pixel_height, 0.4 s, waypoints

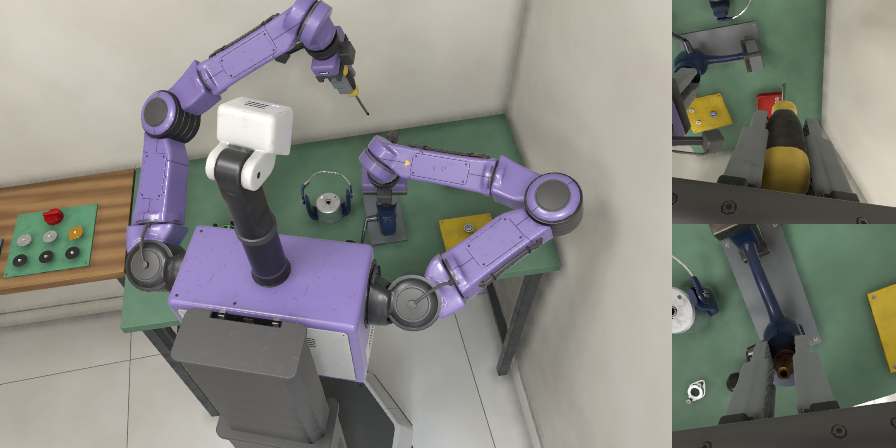R 8 1129 860, 2 96 27, 100 0 -7, 21. L -63 883 983, 25 94 24, 17 -29 94, 30. Base. Camera 1281, -8 82 57, 100 9 0

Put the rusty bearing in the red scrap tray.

R385192166499500500488 L345079398500500500471 B500500500
